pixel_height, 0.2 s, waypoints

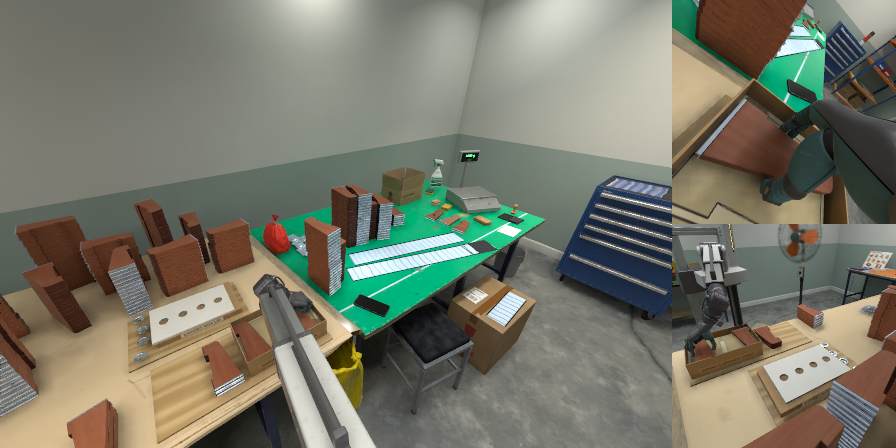R -156 833 780, 0 100 -1, 85 0 53, 69, tips 15 5 123, 24 89 123, 7 89 123, -7 29 65, -17 31 57. Base. Camera 904, 0 48 88, 100 0 0

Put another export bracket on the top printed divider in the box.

R297312072501500499499t500501499i500500500m500500500r499501509l500500505 B500500500
